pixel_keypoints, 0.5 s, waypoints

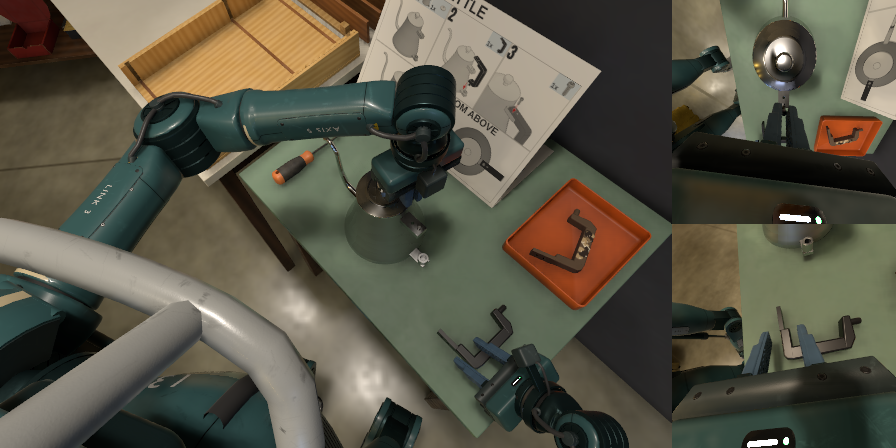R 225 217 683, -39 -20 90, 75 -64 18, 37. L 114 -43 622, 10 39 91, 87 -48 11, 8. Base. Camera 782, -11 -39 -91

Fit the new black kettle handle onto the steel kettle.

R681748546623696544631684534 L580390500579451499568460501 B500500500
